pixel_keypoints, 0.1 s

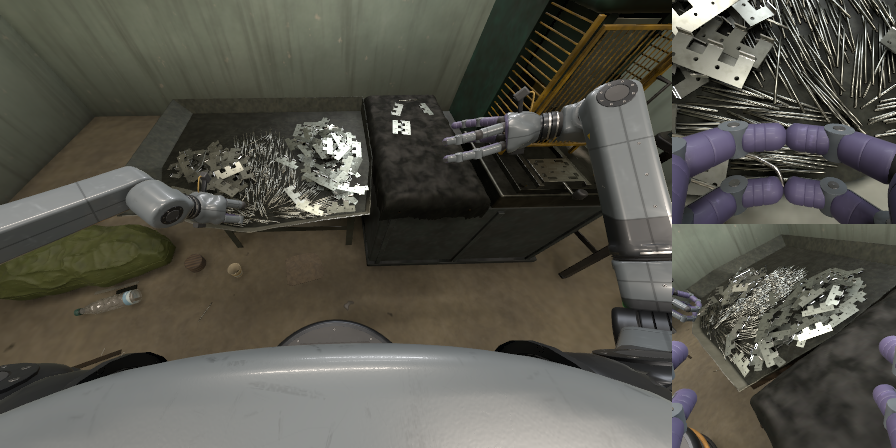R 329 -232 624, -83 -4 56, 49 -53 69, 151, tips 22 -87 176, 22 87 176, -22 87 176, -22 -87 176. L -341 -47 733, 11 -3 99, 98 16 -10, 0, tips 22 9 155, 22 -8 155, -22 -9 155, -22 10 155. Camera 635, 0 -56 -83

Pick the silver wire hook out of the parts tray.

R670362500 L380477496406480496399478497t500499500i500502499m500502499r500498498
